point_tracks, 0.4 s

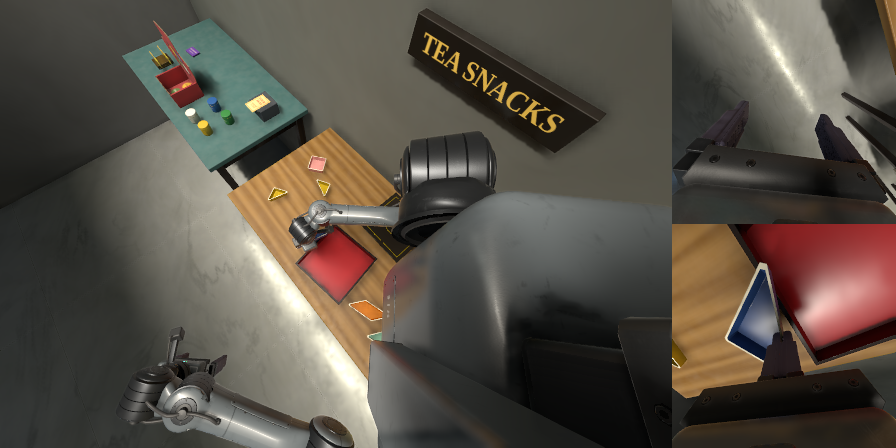R -113 75 893, -5 26 96, 45 87 -21, 2. L -365 376 618, -6 29 95, 100 8 4, 94. Base. Head -83 69. Camera 1761, 0 -36 -93
0: (304.3, 235.6, 0.777)
1: (305.5, 239.5, 0.895)
2: (307.8, 244.4, 0.891)
10: (175.8, 374.8, 0.503)
11: (223.6, 360.7, 0.620)
12: (181.5, 358.3, 0.616)
base: (0.000, 0.000, 0.000)
head: (-1.454, 1.200)

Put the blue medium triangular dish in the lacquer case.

0: (309.9, 245.9, 0.764)
1: (307.9, 250.9, 0.878)
2: (312.2, 253.6, 0.877)
